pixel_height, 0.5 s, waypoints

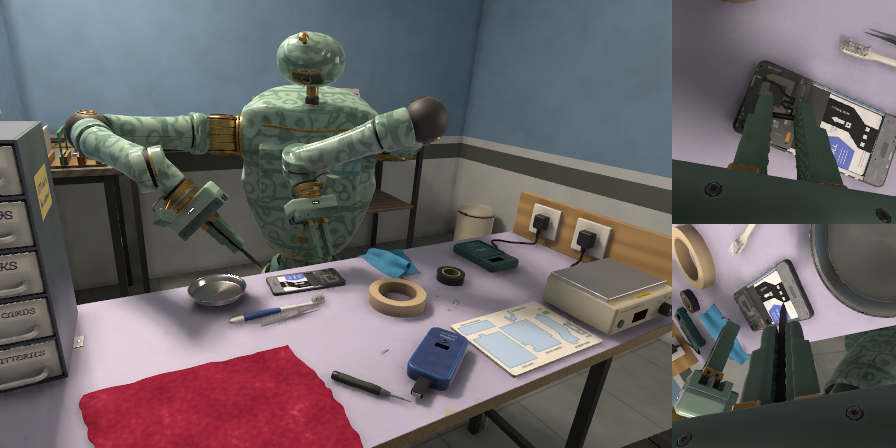R -183 323 746, 71 70 3, -70 71 -4, 5. L -9 359 808, 31 83 -47, -83 -1 -55, 18. Base. Camera 419, 2 34 94, 100 -5 0

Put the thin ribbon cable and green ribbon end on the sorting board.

R235243097500500500495 L388265061500433501499
